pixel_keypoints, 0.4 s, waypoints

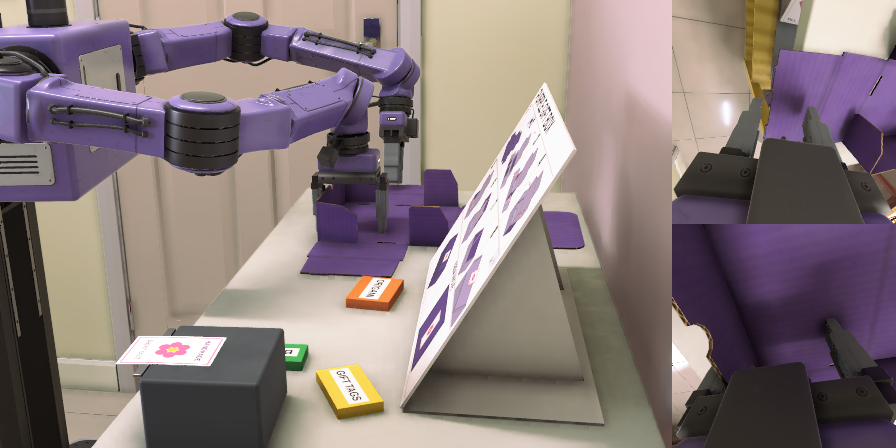R 25 -1 1357, 4 96 29, 98 3 -20, 92. L 113 -94 1623, -3 100 -1, -20 -2 -98, 50. Base. Camera 1198, -3 -95 -30

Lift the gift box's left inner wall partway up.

R502399504470502504533507506 L559350501555437499559442499 B500500500
